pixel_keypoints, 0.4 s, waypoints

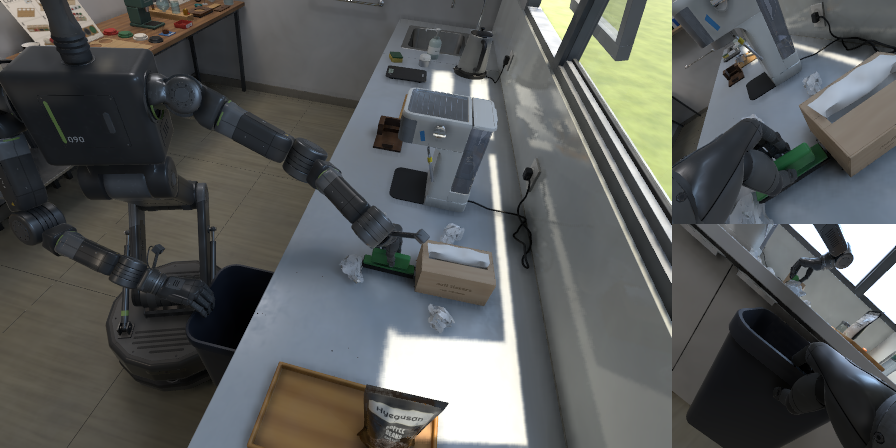R -361 229 1046, 36 71 60, 93 -21 -30, 1, tips 16 38 124, 23 55 125, 5 52 125, -12 52 120, -27 61 108. L 151 87 984, 13 75 65, -33 65 -69, 13, tips 16 -29 125, 23 -57 126, 4 -57 126, -11 -55 120, -27 -54 109. Base. Camera 1583, 7 -73 -68

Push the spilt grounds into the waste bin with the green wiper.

R344582494369623493372622495t504532485i498487494m500493496r500495498l500500500 L561499500561554504563546496t504472490i497520491m500502500r500503499l501501499 B500500500
